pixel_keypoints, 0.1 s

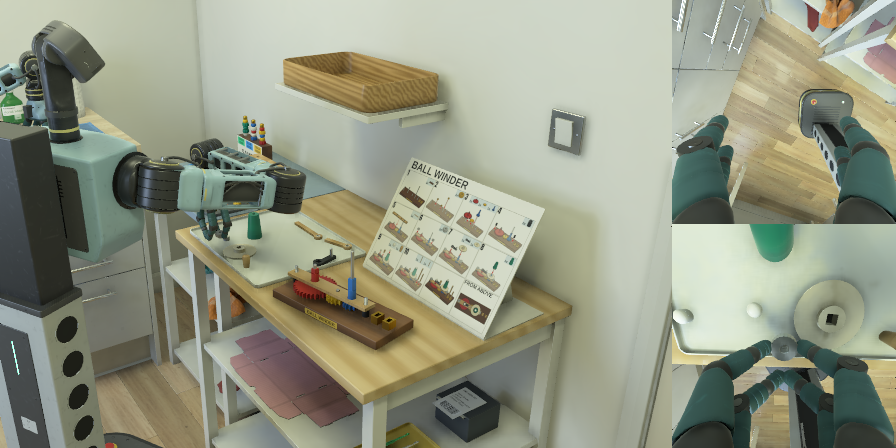R -321 24 1877, 1 91 41, 59 32 -74, 23, tips 19 -19 131, 19 20 131, -19 6 130, -19 -6 130. L -780 -207 1919, 0 92 40, 88 19 -43, 112, tips 19 66 131, 19 -66 131, -19 -66 131, -19 66 131. Base. Camera 1620, 0 -92 -40

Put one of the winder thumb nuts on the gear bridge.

R391442467391505464397510470t500506498i500491497m500494497r500506497 L205319500230389500195379500 B500500500
